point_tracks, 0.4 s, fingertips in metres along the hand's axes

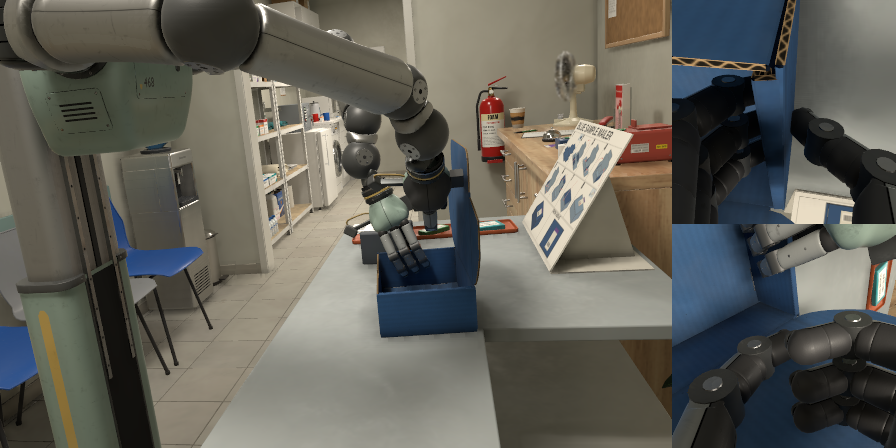R 169 -8 1012, 19 52 83, 3 -85 53, 0, tips 0 0 145, 23 11 108, 0 11 108, -23 11 108. L 155 80 1136, 46 89 6, 16 -15 98, 5, tips 0 11 144, 23 -12 144, 0 -11 146, -23 -10 146. Base. Camera 393, -10 -97 -22
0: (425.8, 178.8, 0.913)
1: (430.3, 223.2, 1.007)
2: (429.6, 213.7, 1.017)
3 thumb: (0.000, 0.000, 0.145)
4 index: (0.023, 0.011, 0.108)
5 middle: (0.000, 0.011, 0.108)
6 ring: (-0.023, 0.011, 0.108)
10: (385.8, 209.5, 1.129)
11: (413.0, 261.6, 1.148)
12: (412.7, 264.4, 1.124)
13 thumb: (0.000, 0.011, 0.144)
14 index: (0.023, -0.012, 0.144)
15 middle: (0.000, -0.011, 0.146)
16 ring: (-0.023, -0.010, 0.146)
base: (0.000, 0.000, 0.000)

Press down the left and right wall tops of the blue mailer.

0: (431.3, 181.7, 0.988)
1: (440.2, 224.2, 1.078)
2: (437.4, 215.9, 1.090)
6 ring: (-0.023, 0.011, 0.109)
10: (385.9, 209.9, 1.130)
11: (413.2, 262.1, 1.147)
12: (413.0, 264.3, 1.127)
13 thumb: (0.000, 0.002, 0.140)
14 index: (0.023, -0.005, 0.141)
15 middle: (0.000, -0.007, 0.145)
16 ring: (-0.023, 0.000, 0.142)
